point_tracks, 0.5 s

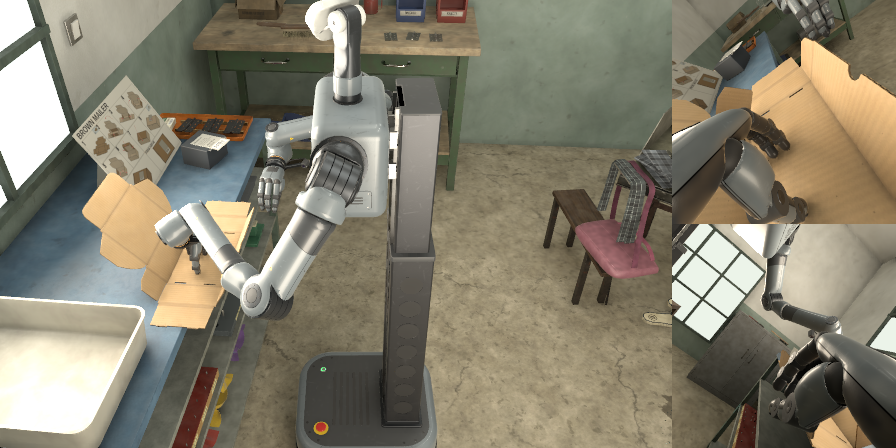R -190 -50 1881, -7 100 -3, -12 -4 -99, 10, tips 17 33 124, 25 60 125, 6 60 125, -14 61 121. L -382 101 1725, 4 78 62, 3 62 -79, 60, tips 17 -8 123, 27 -85 125, 6 -86 124, -16 -85 121. Base. Camera 1981, -2 -79 -61
0: (275.5, 167.3, 1.885)
1: (273.7, 206.8, 1.896)
2: (271.5, 206.1, 1.866)
3: (0.017, 0.033, 0.124)
4: (0.025, 0.060, 0.125)
5: (0.006, 0.060, 0.125)
6: (-0.014, 0.061, 0.121)
10: (190.4, 225.4, 1.651)
11: (196.2, 268.7, 1.693)
12: (200.2, 249.6, 1.756)
13: (0.017, -0.008, 0.123)
14: (0.027, -0.085, 0.125)
15: (0.006, -0.086, 0.124)
16: (-0.016, -0.085, 0.121)
base: (0.000, 0.000, 0.000)

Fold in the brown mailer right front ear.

0: (253.1, 171.4, 1.868)
1: (251.6, 211.3, 1.880)
2: (249.0, 210.7, 1.849)
5: (0.006, 0.060, 0.124)
10: (191.1, 230.6, 1.655)
11: (197.4, 274.4, 1.696)
12: (201.6, 253.3, 1.764)
13: (0.019, -0.003, 0.123)
15: (0.006, -0.088, 0.125)
